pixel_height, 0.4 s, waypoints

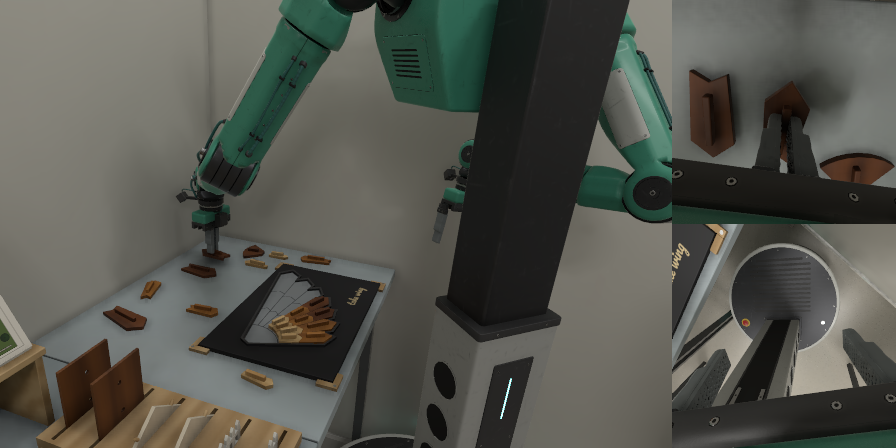R 321 382 996, -13 99 -8, 86 16 48, 110. L -325 520 1154, 0 100 0, 42 0 91, 7. Base. Camera 561, 2 34 94, 100 -7 0

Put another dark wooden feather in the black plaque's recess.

R454237179 L225243071500534500499 B500500500
